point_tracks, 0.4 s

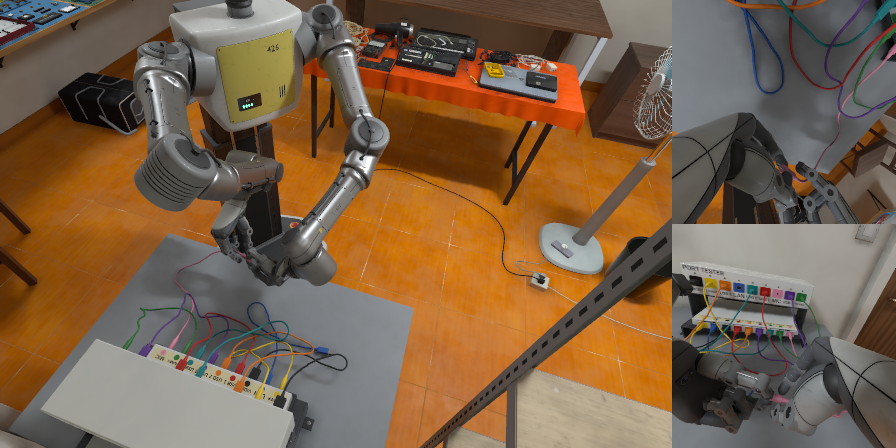R -248 81 987, 24 83 49, -63 52 -57, 6, tips 16 35 134, 17 66 136, 7 47 78, -11 44 69. L -233 89 988, -83 -45 33, 10 -71 -70, 0, tips 18 -41 122, 19 -61 123, 7 -48 68, -11 -47 60. Base. Camera 923, 4 -65 -76
0: (224.0, 215.2, 0.928)
1: (245.3, 250.7, 0.995)
2: (237.8, 256.2, 0.980)
3: (0.016, 0.035, 0.134)
4: (0.017, 0.066, 0.136)
5: (0.007, 0.047, 0.078)
6: (-0.011, 0.044, 0.069)
10: (282.4, 279.1, 0.948)
11: (246.8, 254.1, 0.981)
12: (247.3, 259.0, 0.995)
13: (0.018, -0.041, 0.122)
14: (0.019, -0.061, 0.123)
15: (0.007, -0.048, 0.068)
16: (-0.011, -0.047, 0.060)
base: (0.000, 0.000, 0.000)

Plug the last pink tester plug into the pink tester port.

0: (225.1, 214.7, 0.924)
1: (245.4, 250.2, 0.993)
2: (237.9, 255.6, 0.979)
4: (0.017, 0.067, 0.136)
5: (0.007, 0.047, 0.080)
6: (-0.011, 0.044, 0.070)
10: (282.5, 279.0, 0.948)
11: (246.9, 254.1, 0.981)
12: (247.4, 258.9, 0.995)
13: (0.018, -0.051, 0.118)
14: (0.021, -0.052, 0.118)
16: (-0.011, -0.046, 0.060)
